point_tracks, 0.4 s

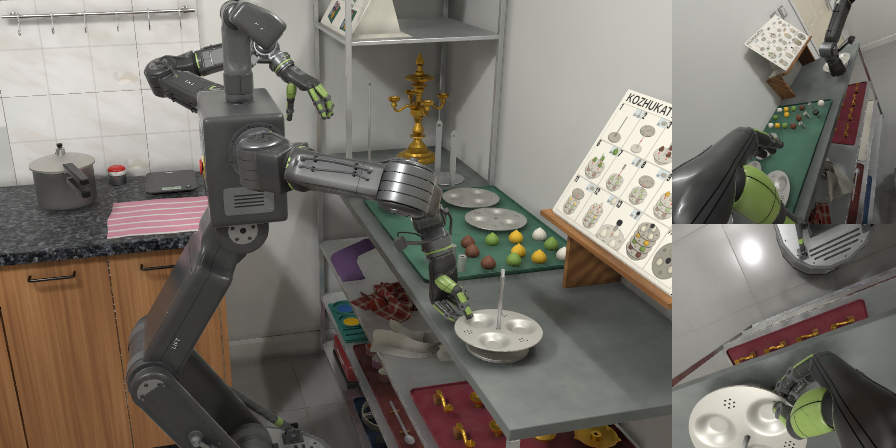R 272 190 1555, 60 63 -49, -28 74 61, 0, tips 16 43 122, 24 53 124, 5 54 124, -10 43 56, -22 42 51. L -79 -295 2044, 15 95 29, -85 -3 53, 96, tips 15 12 123, 21 -106 124, 4 -106 125, -13 -107 122, -28 -104 102. Base. Camera 800, -1 -93 -37
0: (427.9, 275.9, 1.613)
1: (468.2, 311.4, 1.549)
2: (464.4, 317.8, 1.561)
3: (0.016, 0.043, 0.122)
4: (0.024, 0.053, 0.124)
5: (0.005, 0.054, 0.124)
6: (-0.010, 0.043, 0.056)
7: (-0.022, 0.042, 0.051)
10: (298.9, 70.7, 2.009)
11: (288.6, 115.9, 2.075)
12: (324.0, 113.8, 2.014)
13: (0.015, 0.012, 0.123)
14: (0.021, -0.106, 0.124)
15: (0.004, -0.106, 0.125)
16: (-0.013, -0.107, 0.122)
17: (-0.028, -0.104, 0.102)
base: (0.000, 0.000, 0.000)

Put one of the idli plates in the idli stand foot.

0: (432.4, 271.3, 1.599)
1: (468.2, 314.8, 1.549)
2: (463.2, 319.7, 1.563)
3: (0.016, 0.042, 0.122)
4: (0.024, 0.055, 0.124)
5: (0.005, 0.055, 0.124)
10: (298.7, 70.6, 2.009)
11: (288.5, 115.9, 2.074)
12: (323.8, 113.8, 2.013)
